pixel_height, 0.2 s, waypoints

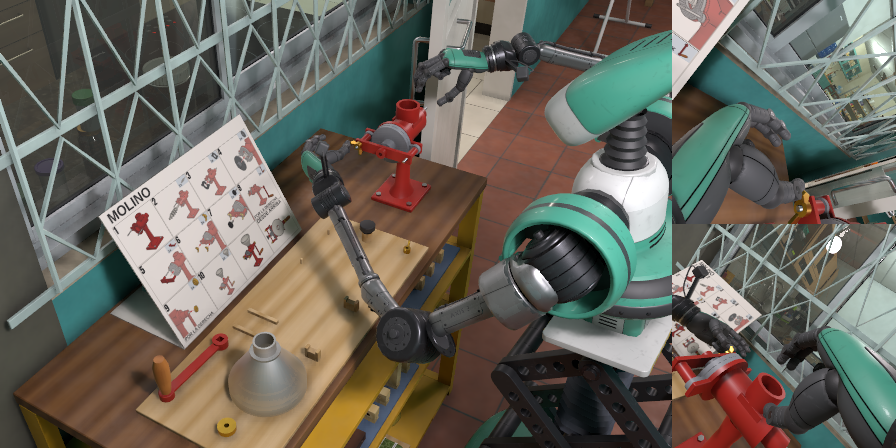R 212 741 1416, -60 80 -3, -80 -60 -5, 50, tips 15 15 124, 24 79 125, 6 80 125, -10 40 66, -21 39 59. L -3 835 1358, 50 0 87, 85 -17 -49, 49, tips 15 -15 124, 23 -80 125, 6 -80 125, -10 -40 66, -22 -39 59. Base. Camera 1024, 0 62 79, 100 0 0

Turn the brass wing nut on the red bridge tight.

R430092284500500500501t500500500i500500500m500500500r500500500l500500500 L335140196500500500503t502503500i500500500m500500500r500500500l500500500 B500500500
